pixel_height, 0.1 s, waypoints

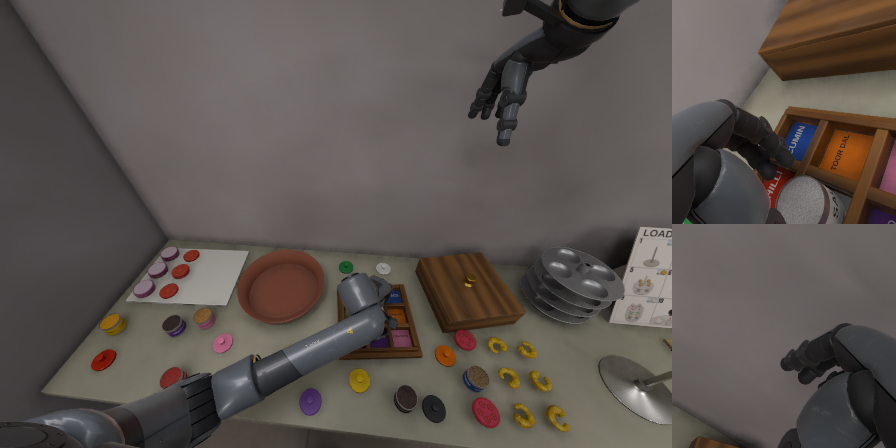R 259 146 412, 0 100 0, 14 0 99, 96, tips 17 -13 122, 29 106 123, 6 107 125, -18 107 121. L 119 648 359, 0 100 0, -57 0 -82, 54, tips 17 -11 124, 27 -82 124, 6 -82 124, -13 -40 66. Base. Camera 724, 0 67 74, 100 0 0

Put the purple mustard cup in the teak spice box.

R490122577 L366302096500500500508t500503500i500496500m500496500r500500500 B500500500
